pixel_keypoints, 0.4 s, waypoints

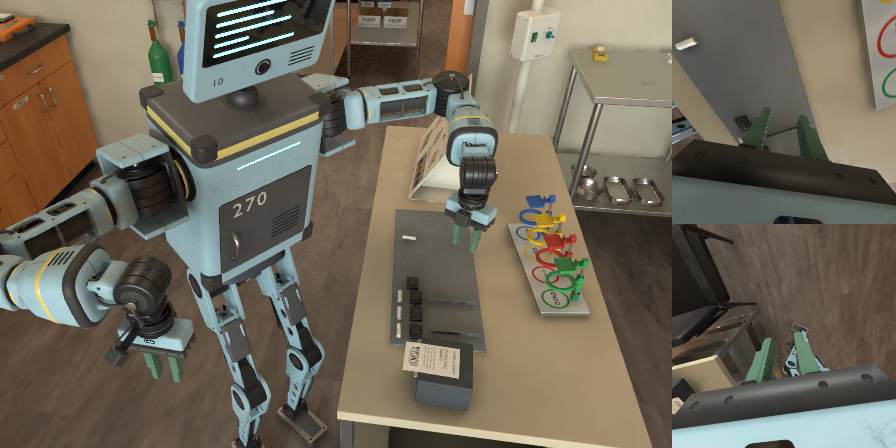R -297 261 963, 0 80 60, -98 -12 16, 29. L 323 46 1364, 1 80 61, 76 39 -52, 38. Base. Camera 992, -1 -80 -60

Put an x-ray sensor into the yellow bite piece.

R319649500 L601507486599575481591552492 B500500500
